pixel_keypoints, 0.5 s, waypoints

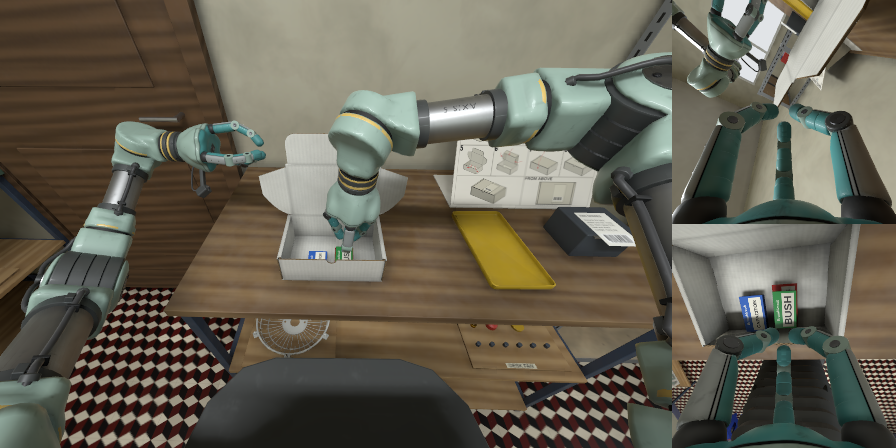R 22 28 499, -7 62 79, 81 49 -32, 14, tips 0 -15 147, 13 8 146, -13 7 146. L -165 -152 510, 100 4 2, -3 31 95, 15, tips 0 16 147, 14 -8 147, -13 -7 147. Base. Head 1 42. Camera 472, 0 -74 -67

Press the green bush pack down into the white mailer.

R519453510506502521516524505t500500499i500500500m499500500 L362385501423397506418380494t500500499i499500500m499500500 B500500500
